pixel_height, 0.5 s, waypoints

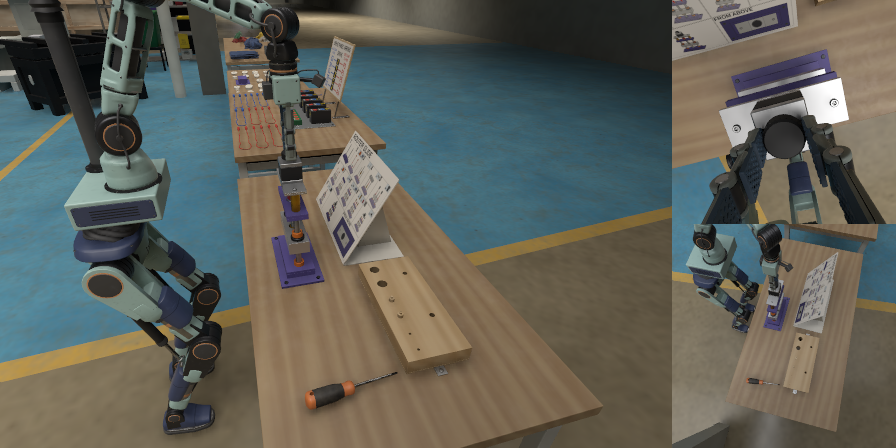R -118 348 917, 1 100 0, 25 0 -97, 38. Base. Camera 699, 0 53 85, 100 0 0

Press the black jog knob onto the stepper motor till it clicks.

R288152340500500500488 B500500500
